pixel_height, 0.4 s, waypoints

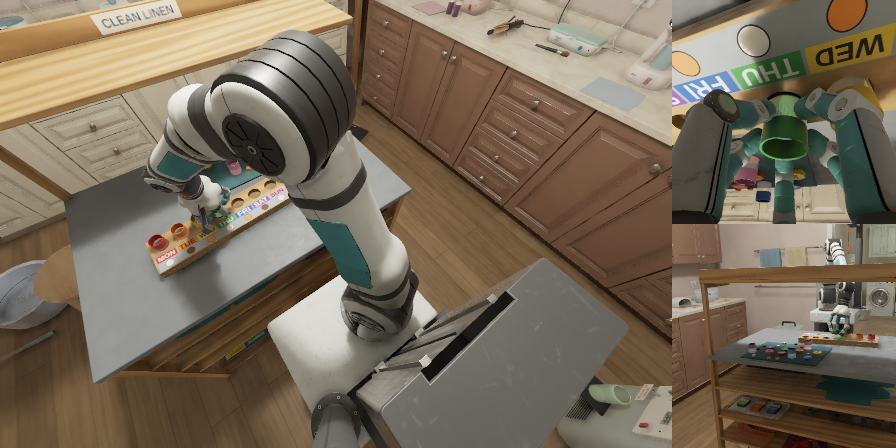R -359 609 436, -9 94 33, -83 -25 50, 34, tips 0 -25 147, 26 -8 146, 15 20 146, -14 20 147, -22 -8 147. Base. Camera 676, 0 85 52, 100 0 0

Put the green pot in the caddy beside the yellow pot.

R216207059499500500485t500509496i488503495m494492496r505490495l511505494
